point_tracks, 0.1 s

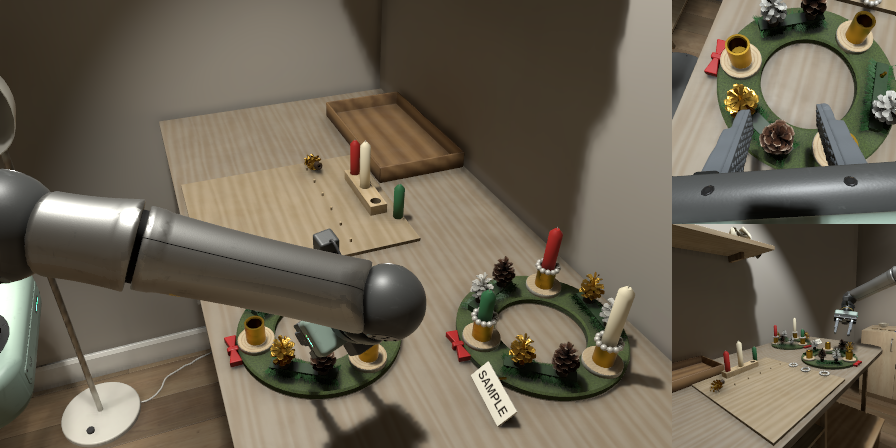R -18 135 798, -31 25 92, 80 -45 40, 52. Camera 1572, -1 -82 -57
0: (351.6, 313.3, 0.688)
1: (299.4, 337.8, 0.784)
2: (342.8, 309.9, 0.813)

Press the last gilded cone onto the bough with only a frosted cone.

0: (347.5, 275.5, 0.722)
1: (298.6, 304.8, 0.817)
2: (341.2, 280.4, 0.846)
